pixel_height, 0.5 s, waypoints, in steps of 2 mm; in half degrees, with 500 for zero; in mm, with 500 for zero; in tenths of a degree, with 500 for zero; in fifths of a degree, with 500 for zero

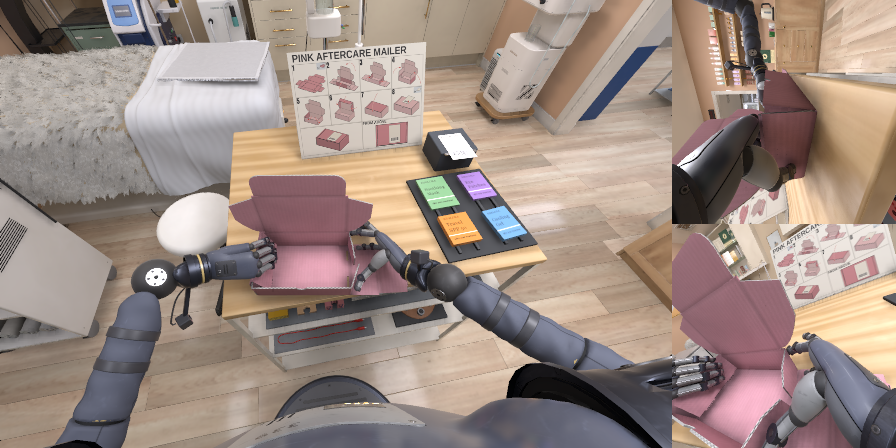R 32 563 319, -89 45 0, -3 -4 100, 96, tips 13 -37 106, 23 104 125, 4 153 102, -13 131 104, -24 81 110. L -173 567 320, 27 62 74, -96 18 20, 20, tips 15 -29 124, 21 -67 125, 4 -61 125, -12 -62 122, -28 -64 109. Base. Head -8 54. Camera 1481, 0 81 59, 100 0 0

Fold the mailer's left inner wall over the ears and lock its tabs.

R348255457498500500500t500500500i496510496r500501500l498506497 L262253457500498501484t503471488i500515496m501512496r500503500l500502500 B500500500
